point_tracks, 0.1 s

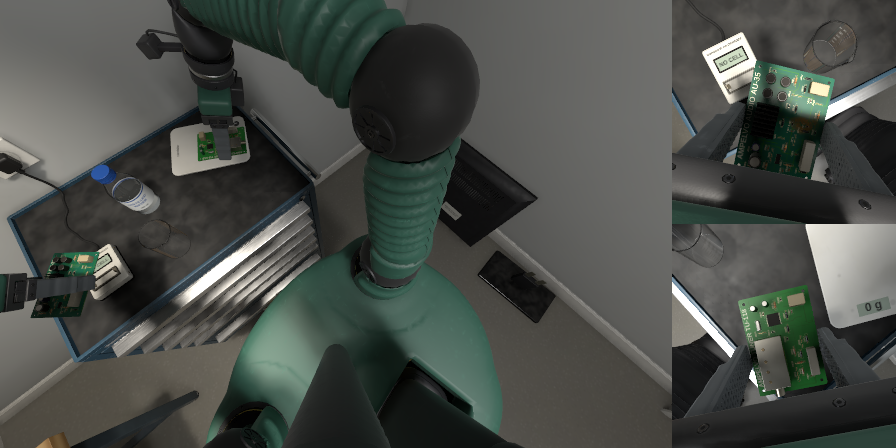R -233 -177 547, -26 40 88, -21 -91 35, 69. L -463 100 441, -1 11 99, 100 -3 2, 79. Base. Head -52 69. Camera 819, 0 -36 -93
0: (214.0, 88.4, 0.442)
1: (223.7, 155.3, 0.531)
2: (221.2, 120.9, 0.563)
10: (-43.9, 294.2, 0.322)
11: (87.7, 282.0, 0.442)
12: (27.3, 284.1, 0.441)
base: (0.000, 0.000, 0.000)
head: (-0.909, 1.200)

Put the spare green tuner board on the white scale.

0: (214.8, 88.2, 0.442)
1: (224.3, 152.8, 0.533)
2: (222.0, 122.7, 0.561)
10: (-43.3, 294.2, 0.321)
11: (84.9, 281.8, 0.441)
12: (31.2, 283.7, 0.440)
base: (0.010, -0.024, -0.088)
